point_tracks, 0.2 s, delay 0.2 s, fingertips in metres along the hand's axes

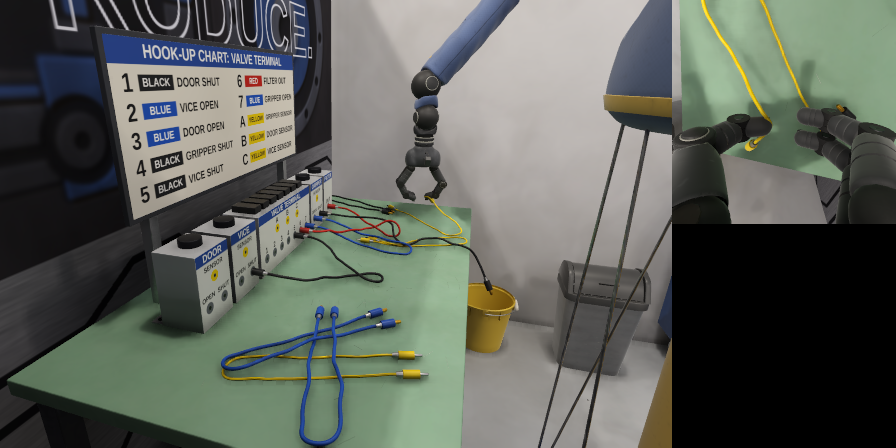R 277 -83 1368, -1 94 35, -100 -3 6, 28, tips 0 -26 158, 15 24 161, -15 24 160. Base. Camera 1287, 0 -94 -33
0: (421.5, 162.1, 1.327)
1: (425.9, 198.0, 1.367)
2: (411.4, 197.7, 1.370)
3 thumb: (0.000, -0.026, 0.158)
4 index: (0.015, 0.024, 0.161)
5 middle: (-0.015, 0.024, 0.160)
base: (0.000, 0.000, 0.000)

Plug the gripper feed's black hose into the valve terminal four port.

0: (418.6, 156.4, 1.353)
1: (422.3, 191.2, 1.400)
2: (409.6, 192.2, 1.388)
3 thumb: (0.000, -0.026, 0.159)
4 index: (0.015, 0.024, 0.160)
